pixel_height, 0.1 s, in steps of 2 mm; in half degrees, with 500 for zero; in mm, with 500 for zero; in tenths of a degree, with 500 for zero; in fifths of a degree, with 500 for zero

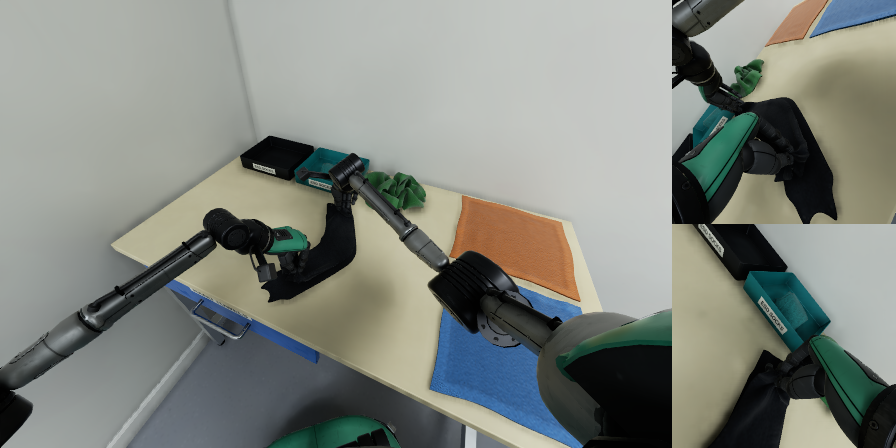R 22 489 569, 1 100 1, 4 -1 100, 0, tips 16 41 125, 23 53 127, 2 47 124, -12 46 122, -28 49 109. L -83 488 338, 1 100 3, -79 2 -61, 0, tips 14 -39 125, 21 -52 126, 4 -51 126, -12 -47 122, -28 -48 109. Base. Head -15 40. Camera 1331, 2 71 71, 100 -2 0

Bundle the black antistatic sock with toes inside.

R337207415t505542475i495472485m503491495r500501500l500500500 L295268416500500500500t506455474i498526487m501513493r500499500l500499500 B500500500
